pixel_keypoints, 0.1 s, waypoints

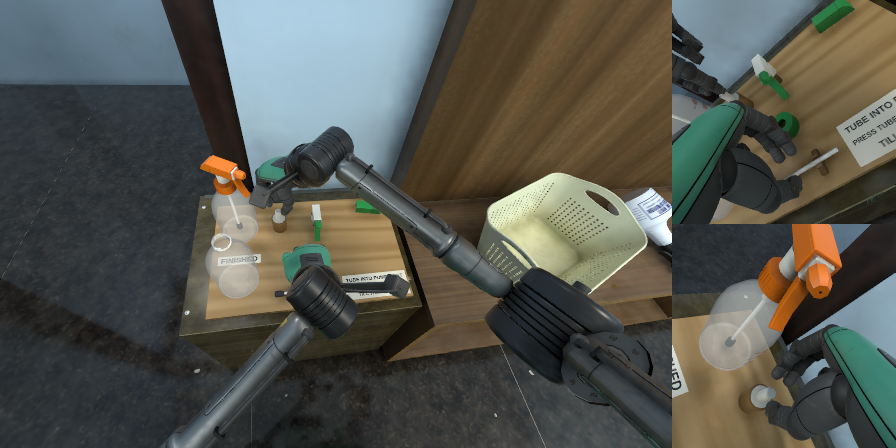R -118 -39 574, -9 57 82, -72 -60 34, 22, tips 15 28 124, 23 65 126, 6 65 125, -10 40 66, -22 39 60. L -40 112 531, -12 58 81, 16 82 -56, 20, tips 15 -29 124, 23 -64 125, 6 -65 125, -10 -40 66, -22 -39 60. Base. Head -10 25. Camera 976, 9 -57 -82

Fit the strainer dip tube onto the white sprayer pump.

R437415524447485523437470517t501505499i500497499m500498499r500500499l500500499 L482550527478604531476584515t501492498i500503499m500503499r500500499l500500499 B500500500 E501500
